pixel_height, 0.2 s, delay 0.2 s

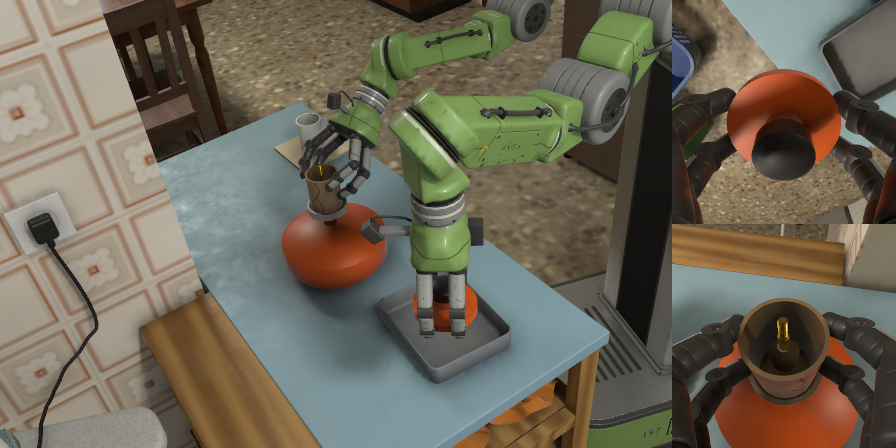R -125 722 1021, -58 59 -56, -69 0 72, 48, tips 18 -32 147, 18 32 147, -18 33 147, -18 -33 146. L 44 654 629, 0 100 0, 16 0 99, 65, tips 19 41 146, 18 -41 147, -18 -41 146, -18 41 147. Base. Camera 900, -9 62 78, 99 14 0

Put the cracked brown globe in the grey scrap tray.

R323175189500500500484t500510497i500487497m500485497r500514497 L444303246500500500485t500489498i501516498m501516498r501484498 B500500500
